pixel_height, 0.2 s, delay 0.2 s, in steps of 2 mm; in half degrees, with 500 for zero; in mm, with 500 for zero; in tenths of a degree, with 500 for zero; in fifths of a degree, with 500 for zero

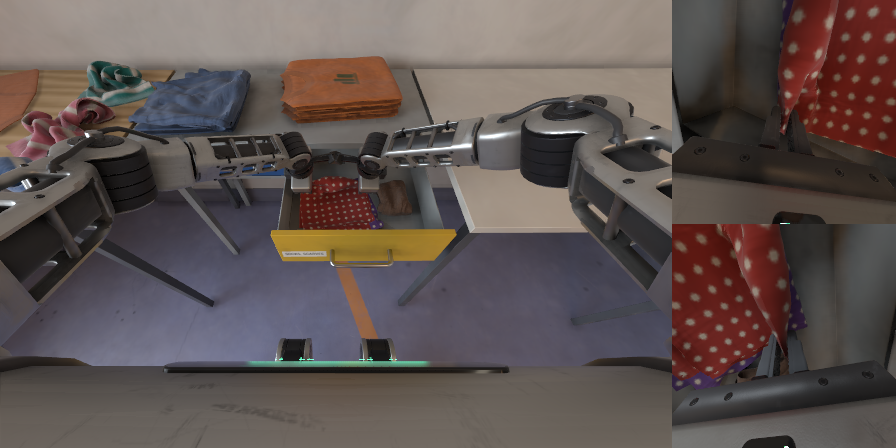R 79 516 475, -3 91 41, 0 -41 91, 11. L -84 515 476, 2 91 41, 0 41 -91, 11. Base. Head 0 57. Camera 1215, 0 84 54, 100 0 0

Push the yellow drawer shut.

R361181350506500500518 L307180351506500500518 B500500500
